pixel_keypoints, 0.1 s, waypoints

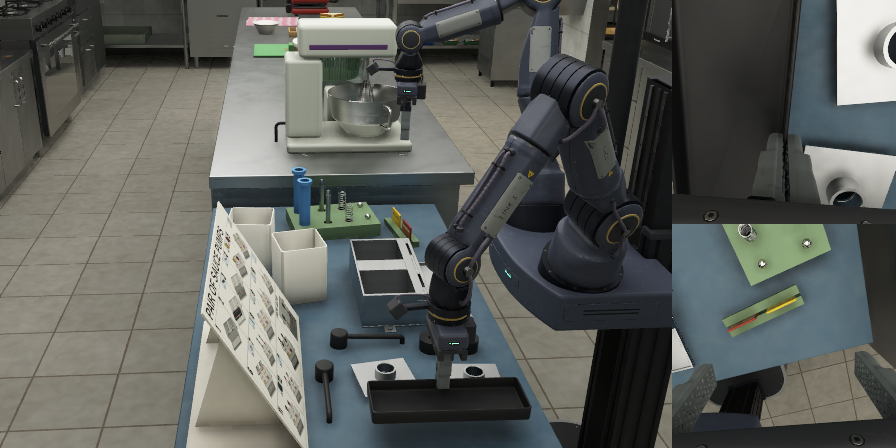R 171 -238 1907, -1 91 40, 10 -40 91, 110. L 178 260 1288, -1 92 40, -7 -40 91, 2. Base. Camera 820, 1 -92 -40

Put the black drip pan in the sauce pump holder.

R570284500567367500568345500 L621568534616656531616665535 B500500500
